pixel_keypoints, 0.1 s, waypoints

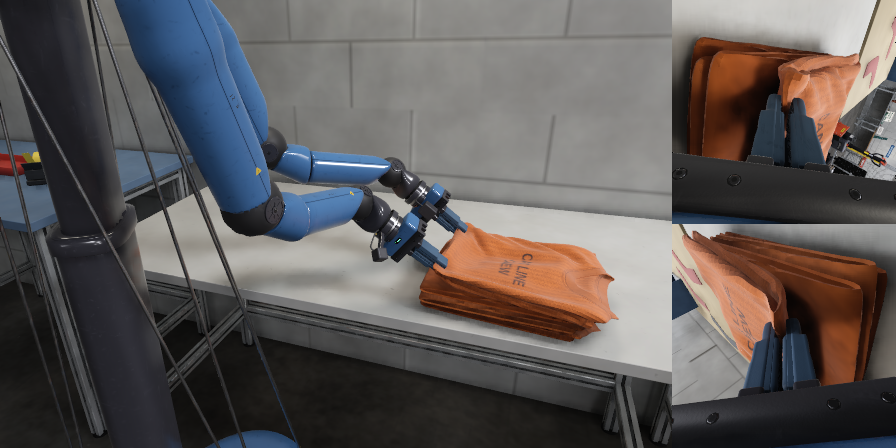R 223 85 1038, 80 59 11, -54 63 56, 7. L 309 13 1199, 77 63 2, 54 -64 -56, 8. Base. Camera 599, -3 -92 -40

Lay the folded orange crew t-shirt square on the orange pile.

R558509501604553504597562500 L585462501624503503618511500 B500499500
